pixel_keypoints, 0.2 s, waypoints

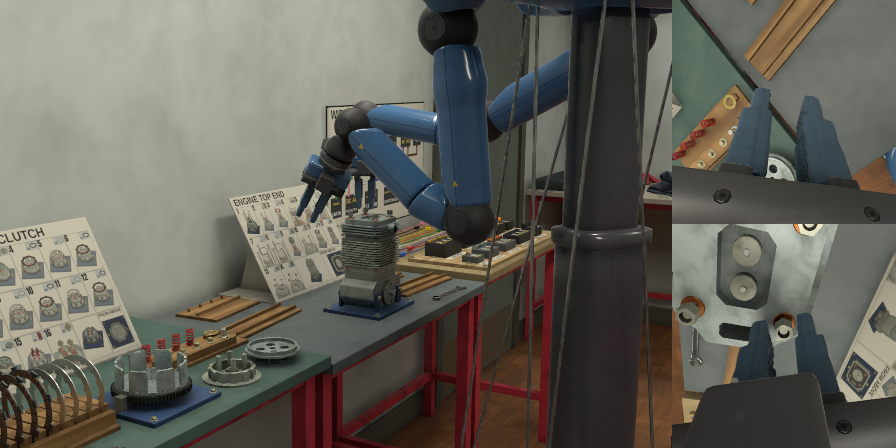R 74 -52 2174, 0 99 16, -99 -2 17, 20. L -62 -25 1857, -43 79 44, 90 40 16, 22. Base. Camera 1349, 0 -99 -17

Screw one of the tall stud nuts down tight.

R528401500536472500520471501 L494414500 B500500500
